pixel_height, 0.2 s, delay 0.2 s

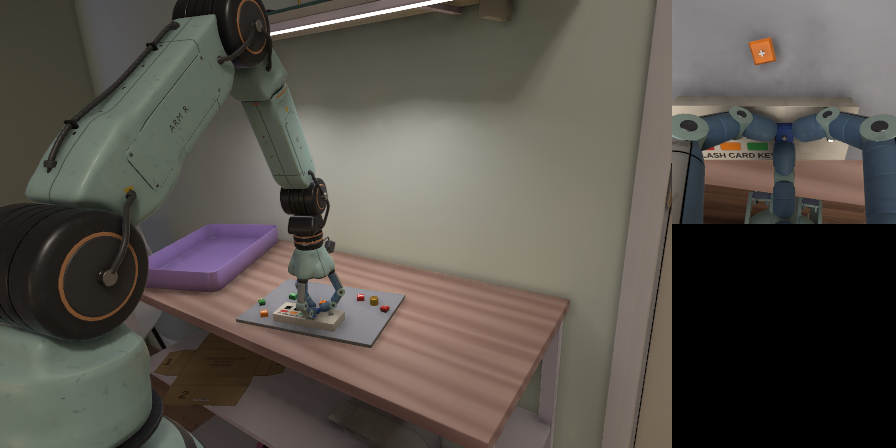R -76 448 842, 1 100 0, 58 -1 -82, 13, tips 0 -15 133, 13 8 133, -11 6 132. Base. Camera 476, -2 29 96, 100 7 0

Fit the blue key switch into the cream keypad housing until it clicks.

R316313022500500500487t500504497i494495496m502499499
